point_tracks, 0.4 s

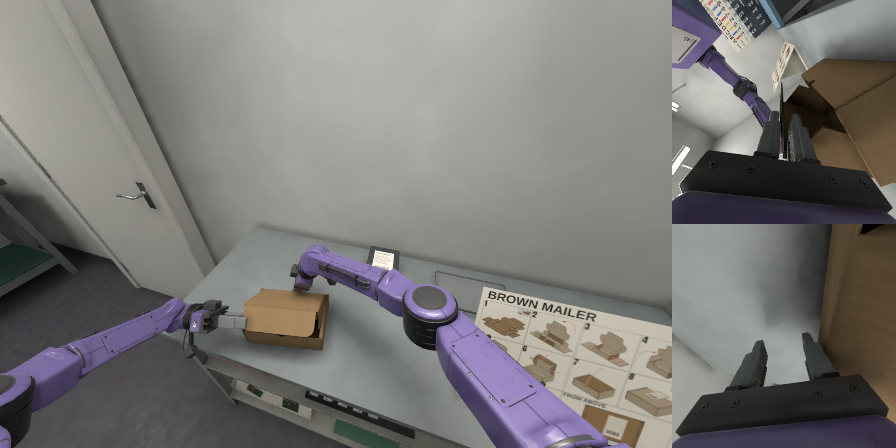R -138 214 807, -38 53 75, -9 79 -61, 50. L -250 266 613, 100 6 -7, 7 11 99, 16. Base. Camera 713, 0 -80 -60
0: (306.2, 269.7, 0.716)
1: (298.5, 273.3, 0.828)
2: (294.8, 291.8, 0.786)
10: (201.8, 316.4, 0.622)
11: (246.5, 318.2, 0.631)
12: (240.3, 322.3, 0.595)
base: (0.000, 0.000, 0.000)

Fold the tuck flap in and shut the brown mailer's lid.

0: (306.2, 269.8, 0.716)
1: (298.6, 273.4, 0.828)
2: (294.8, 291.9, 0.786)
10: (188.9, 313.6, 0.614)
11: (234.7, 316.8, 0.626)
12: (227.1, 318.3, 0.586)
